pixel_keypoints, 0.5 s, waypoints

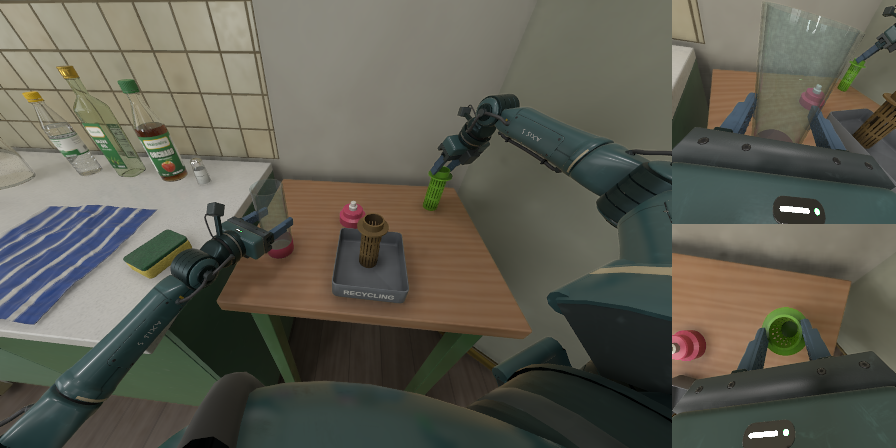R 323 -167 683, -13 38 92, 96 -20 22, 46. L -151 -16 565, 50 -47 73, 86 33 -39, 72. Base. Head -22 41. Camera 467, 0 -76 -66

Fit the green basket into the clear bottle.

R635352458600401466616398463 L400527500452497502427482497 B500500500
